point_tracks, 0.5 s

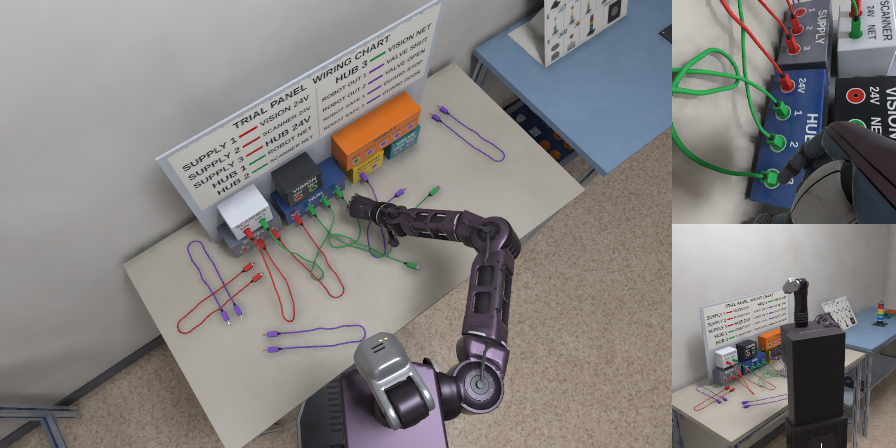R 69 -55 1361, 1 -32 95, -100 -3 0, 17, tips 13 19 105, 13 60 105, 5 36 62, -8 34 55, -18 33 50. Base. Camera 1322, -1 -38 -92
0: (360.5, 216.8, 1.247)
1: (365.1, 204.3, 1.361)
2: (352.5, 203.9, 1.361)
3: (0.013, 0.019, 0.105)
4: (0.013, 0.060, 0.105)
5: (0.005, 0.036, 0.062)
6: (-0.008, 0.034, 0.055)
7: (-0.018, 0.033, 0.050)
base: (0.000, 0.000, 0.000)

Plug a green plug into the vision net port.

0: (370.7, 220.4, 1.229)
1: (376.3, 216.8, 1.347)
2: (364.7, 211.9, 1.347)
7: (-0.017, 0.033, 0.050)
base: (0.000, 0.000, -0.001)
